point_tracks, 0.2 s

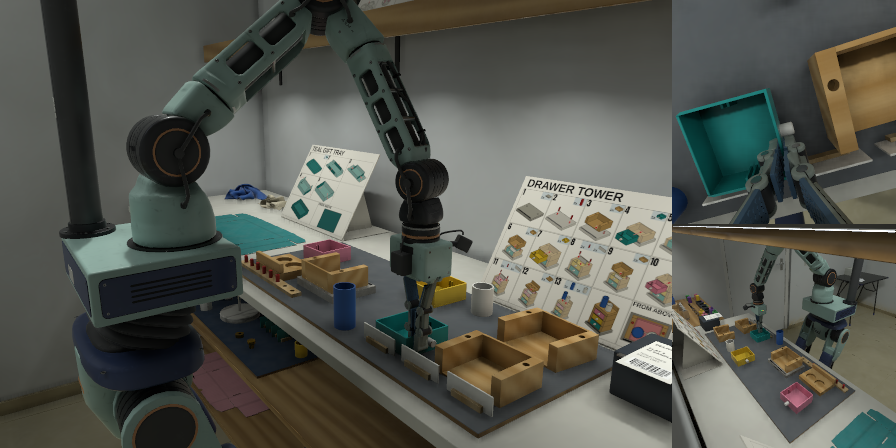R 144 201 941, 1 97 24, 53 20 -83, 2. Base. Camera 466, -1 -97 -24
0: (418.6, 272.4, 0.912)
1: (412.8, 334.7, 0.950)
2: (421.0, 339.5, 0.932)
base: (0.000, 0.000, 0.000)

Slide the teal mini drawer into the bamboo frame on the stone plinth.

0: (418.8, 263.5, 0.908)
1: (413.4, 326.6, 0.945)
2: (420.9, 330.8, 0.929)
